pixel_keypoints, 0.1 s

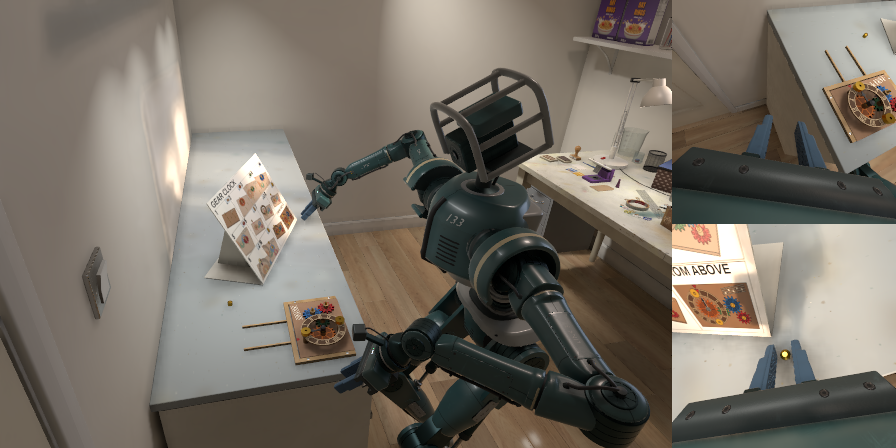R -123 -35 1740, -66 68 31, -10 -49 87, 21. L 18 317 914, -65 53 54, 31 -46 83, 32. Base. Camera 836, 2 -87 -49

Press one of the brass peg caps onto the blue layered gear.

R488453500468487505468483495 B500500500
